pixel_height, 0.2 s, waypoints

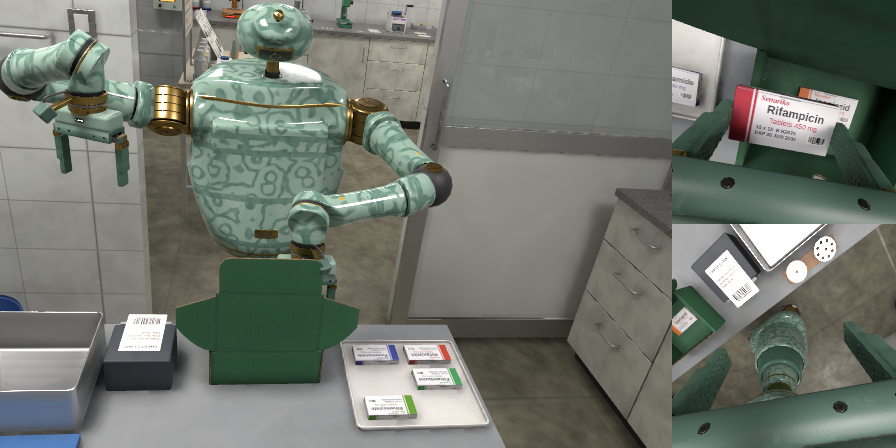R -404 450 991, 0 100 0, -96 0 28, 110. L 4 698 944, 1 98 -21, -99 -2 -15, 93. Base. Camera 822, 5 46 89, 99 -10 0

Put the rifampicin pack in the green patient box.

R093171372500500500500 L276317117499500500496 B500500500
